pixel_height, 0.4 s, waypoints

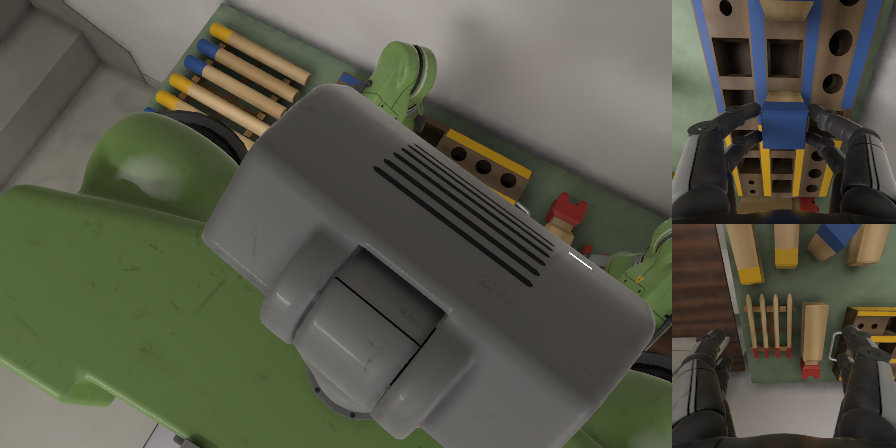R 414 978 197, 0 100 0, -87 0 49, 126, tips 18 -74 147, 18 74 147, -18 74 147, -18 -74 147. L 92 1078 514, 0 100 1, 53 0 85, 50, tips 19 33 146, 18 -33 146, -18 -33 146, -18 33 146. Base. Camera 1199, -1 95 31, 100 2 0

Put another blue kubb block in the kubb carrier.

R607295221 L385128173499498500502t500501501i500499501m500500500r500501501 B500500500
